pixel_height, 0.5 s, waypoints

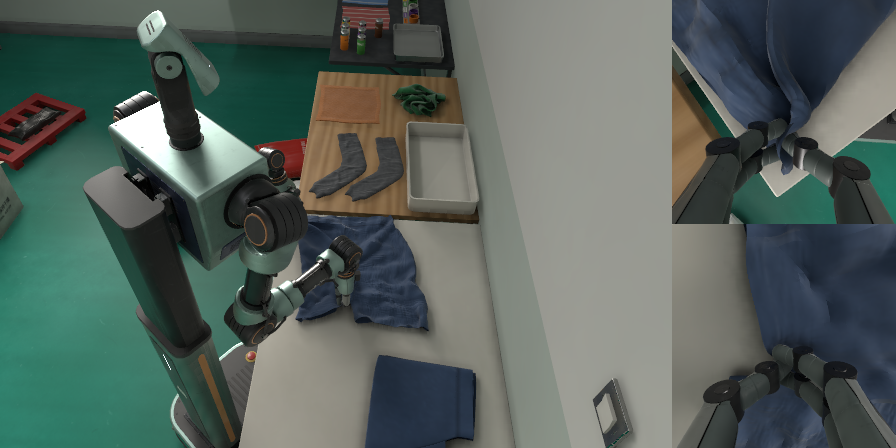R 36 1298 856, 0 100 0, -20 0 98, 0, tips 0 -1 144, 12 -2 145, -12 -2 145. L -131 1305 1206, 29 93 -22, -68 4 -73, 0, tips 0 6 145, 12 -5 148, -12 -7 144. Base. Camera 1336, 1 74 67, 100 -1 0

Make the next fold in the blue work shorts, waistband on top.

R335296125516500499501t500527481i500479487m500480487 L293216031t500471481i500527483m500516491 B500500500
